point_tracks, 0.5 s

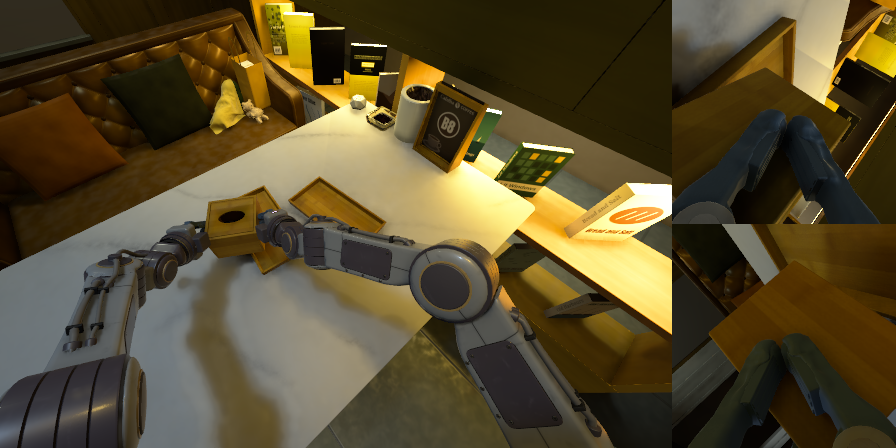R -174 -10 614, -61 -24 75, 10 92 38, 0. L -313 11 598, 2 -38 93, -10 -92 -37, 0. Base. Camera 1370, 0 -56 -83
0: (286.4, 232.1, 0.523)
1: (262.4, 215.0, 0.610)
2: (264.1, 222.6, 0.617)
10: (171.6, 252.0, 0.487)
11: (201.6, 223.7, 0.594)
12: (204.1, 231.4, 0.602)
base: (0.000, 0.000, 0.000)

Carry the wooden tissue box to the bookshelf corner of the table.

0: (284.1, 232.5, 0.522)
1: (259.8, 215.4, 0.608)
2: (261.5, 223.1, 0.615)
10: (175.0, 250.9, 0.488)
11: (205.2, 222.7, 0.596)
12: (207.6, 230.5, 0.603)
base: (0.005, -0.124, -0.093)
